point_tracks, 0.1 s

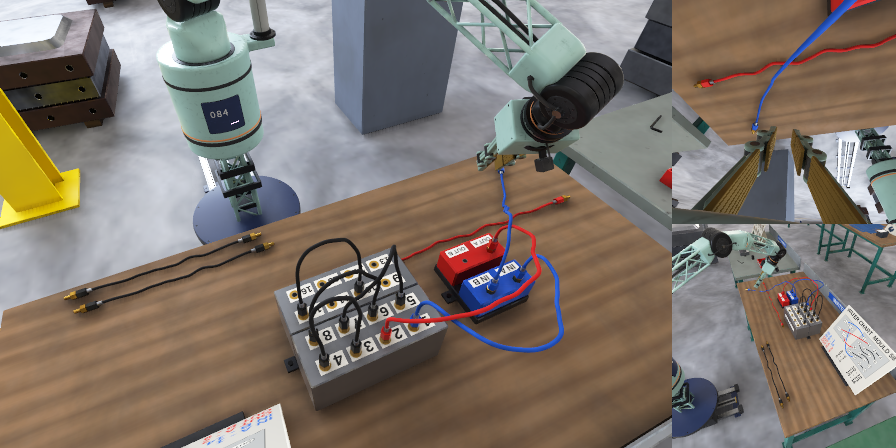R 372 -149 937, 0 16 99, -100 3 -1, 30. Base. Camera 721, -3 -68 -73
0: (514.0, 142.2, 0.818)
1: (501.6, 160.1, 0.937)
2: (480.8, 160.7, 0.936)
base: (0.000, 0.000, 0.000)

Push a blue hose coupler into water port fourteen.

0: (515.1, 154.2, 0.851)
1: (511.1, 159.9, 0.966)
2: (490.1, 158.2, 0.973)
